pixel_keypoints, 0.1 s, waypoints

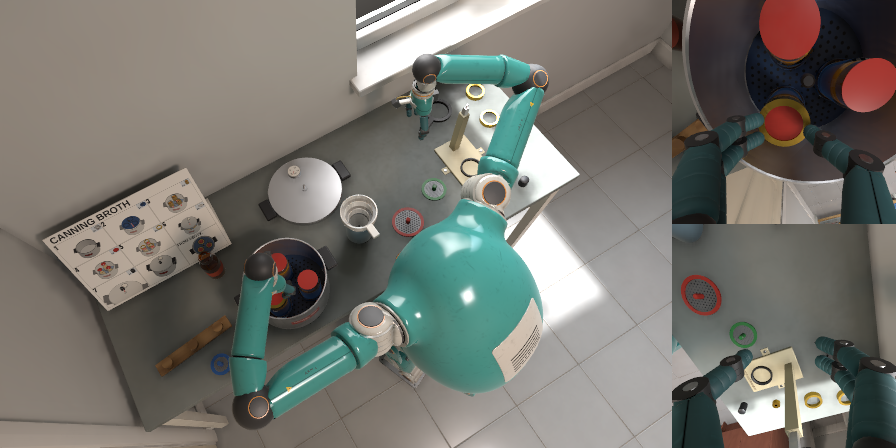R 240 -297 1436, 5 40 91, -22 -89 40, 69, tips 0 -44 145, 12 43 147, -12 43 147. L -171 195 1335, 2 40 92, 100 0 -2, 43, tips 0 30 145, 12 -30 146, -12 -30 146. Base. Camera 1424, -5 -40 -92

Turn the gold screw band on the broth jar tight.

R584311500585370499575329502t500500500i500501500m500500500 L431584504448596508428612498t500499500i500500500m500500500 B500500500
